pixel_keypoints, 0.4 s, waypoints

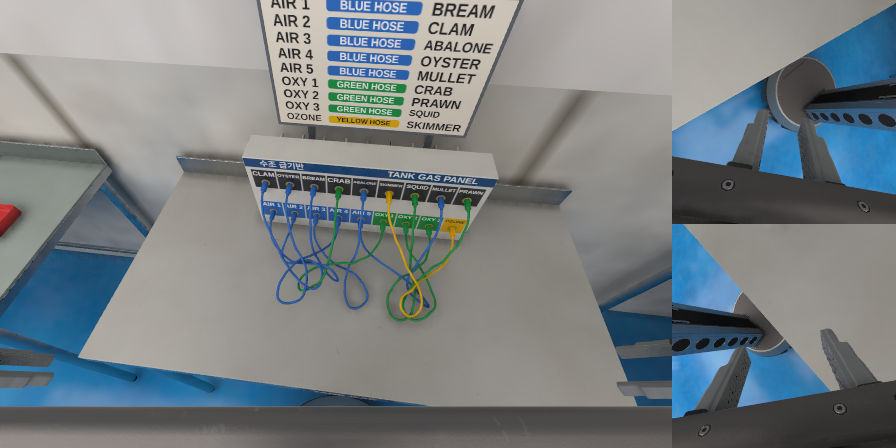R 490 244 513, -54 41 74, 59 -43 68, 70. L -490 243 510, 54 41 74, 59 44 -67, 30. Base. Head 0 54. Camera 789, 0 -58 -81

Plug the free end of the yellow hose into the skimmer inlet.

done
